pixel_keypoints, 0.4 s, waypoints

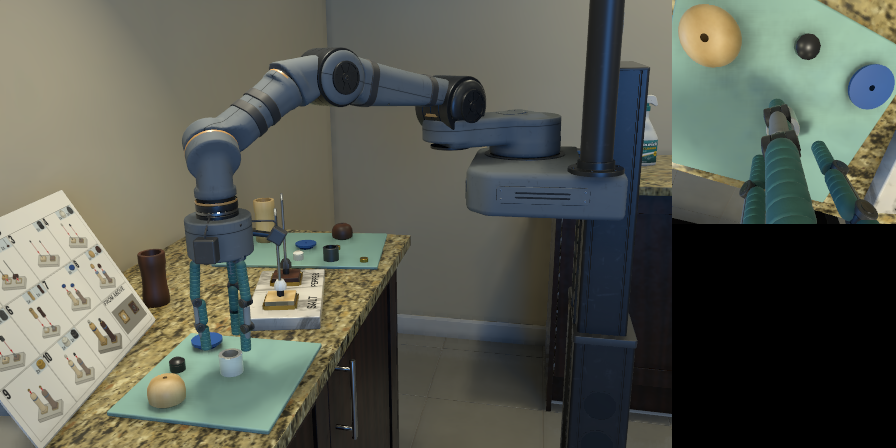R -168 177 1034, 4 96 27, -78 -13 61, 58. Base. Camera 512, -4 -96 -27

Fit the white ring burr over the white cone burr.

R387584506404695516385684497 B500500500
